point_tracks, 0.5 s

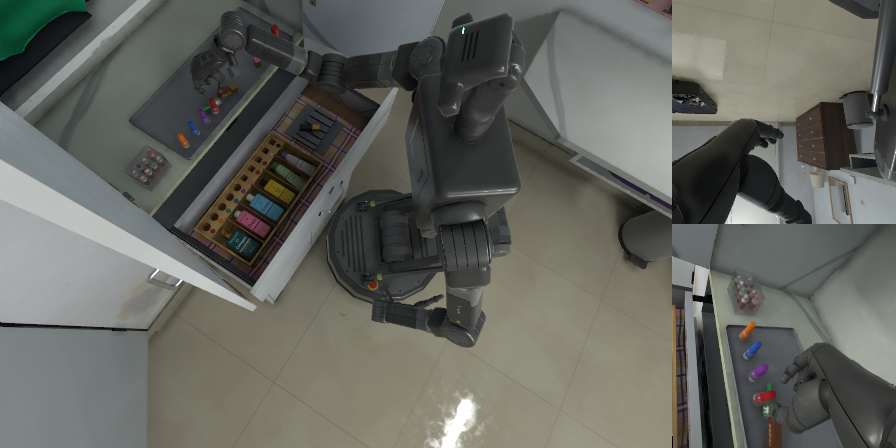R -376 -405 1110, -7 29 96, -97 20 -13, 16, tips 15 25 124, 15 69 126, 7 43 74, -10 40 66, -21 39 60. L 370 282 1262, 92 -34 -18, -37 -65 -66, 96, tips 15 12 123, 21 -106 124, 4 -106 125, -13 -107 122, -28 -104 102. Base. Camera 1815, 7 -29 -95
0: (199.9, 61.6, 0.995)
1: (217.0, 88.7, 1.112)
2: (204.9, 90.5, 1.108)
3: (0.015, 0.025, 0.124)
4: (0.015, 0.069, 0.126)
5: (0.007, 0.043, 0.074)
6: (-0.010, 0.040, 0.066)
7: (-0.021, 0.039, 0.060)
10: (408.9, 314.9, 1.284)
11: (439.3, 296.1, 1.224)
12: (445.1, 313.1, 1.300)
13: (0.015, 0.012, 0.123)
14: (0.021, -0.106, 0.124)
15: (0.004, -0.106, 0.125)
16: (-0.013, -0.107, 0.122)
17: (-0.028, -0.104, 0.102)
base: (0.000, 0.000, 0.000)

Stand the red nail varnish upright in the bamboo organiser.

0: (199.1, 62.1, 0.996)
1: (216.4, 89.1, 1.114)
2: (204.3, 90.9, 1.109)
5: (0.007, 0.043, 0.075)
10: (408.6, 315.1, 1.284)
11: (439.0, 296.2, 1.223)
12: (444.8, 313.2, 1.300)
base: (0.076, 0.082, -0.149)
